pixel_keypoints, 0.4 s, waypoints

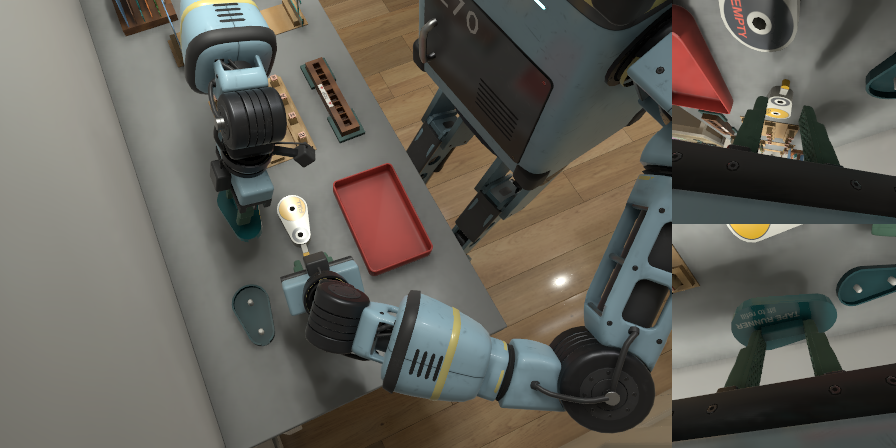R -155 -31 805, -24 49 84, 40 84 -37, 41. L -39 66 832, -20 -24 95, -95 28 -12, 34. Base. Camera 856, 0 -40 -92

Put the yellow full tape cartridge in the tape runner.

R409403500397451498407490502 L484592507457558506488545506 B500500500
